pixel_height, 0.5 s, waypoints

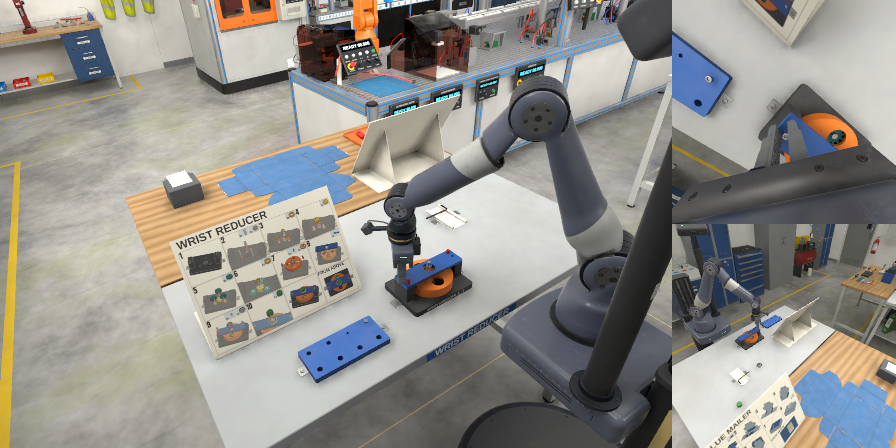R 108 750 856, 0 100 1, 4 -1 100, 14. Base. Camera 834, -4 56 83, 100 8 0

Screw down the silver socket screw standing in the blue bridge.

R401274083500600500486
